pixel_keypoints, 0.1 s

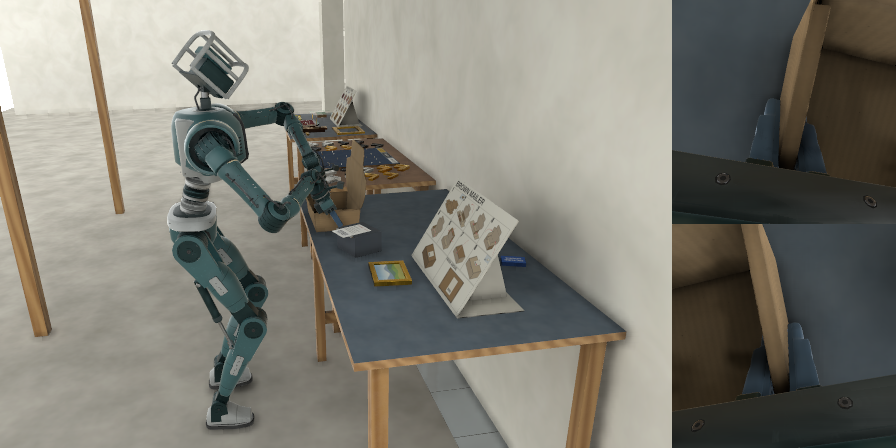R 12 -4 2099, 50 78 37, 17 33 -93, 9. L -21 -83 2329, 39 84 38, 16 34 -93, 9. Base. Camera 1567, -2 -94 -34

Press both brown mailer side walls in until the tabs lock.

R486459501501495499503497504 L483434500495471502493469497 B500501500
